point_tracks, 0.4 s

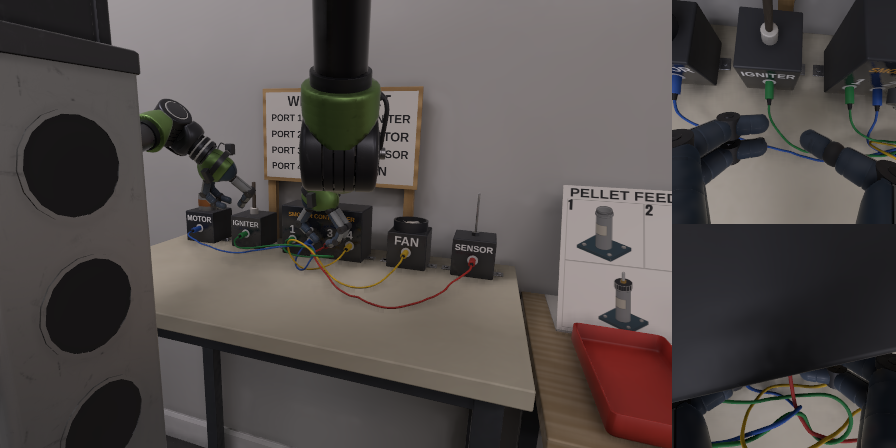R -28 48 978, 8 95 29, 88 7 -47, 26, tips 0 -22 129, 12 22 131, -12 20 130. L -240 -41 987, 19 73 66, 93 9 -37, 26, tips 0 22 130, 12 -21 131, -12 -21 130. Base. Camera 312, 2 -97 -22
0: (318.5, 193.8, 0.943)
1: (314.6, 242.5, 0.989)
2: (331.5, 244.4, 0.968)
3: (0.000, -0.022, 0.129)
4: (0.012, 0.022, 0.131)
5: (-0.012, 0.020, 0.130)
10: (214.3, 164.0, 0.908)
11: (241.9, 206.3, 0.978)
12: (225.6, 204.9, 0.995)
13: (0.000, 0.022, 0.130)
14: (0.012, -0.021, 0.131)
15: (-0.012, -0.021, 0.130)
base: (0.000, 0.000, 0.000)

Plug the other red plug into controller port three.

0: (308.5, 188.0, 0.887)
1: (310.0, 233.9, 0.958)
2: (327.1, 236.1, 0.938)
4: (0.012, 0.021, 0.131)
5: (-0.012, 0.021, 0.130)
10: (214.1, 163.9, 0.907)
11: (241.7, 206.2, 0.977)
12: (225.4, 204.8, 0.994)
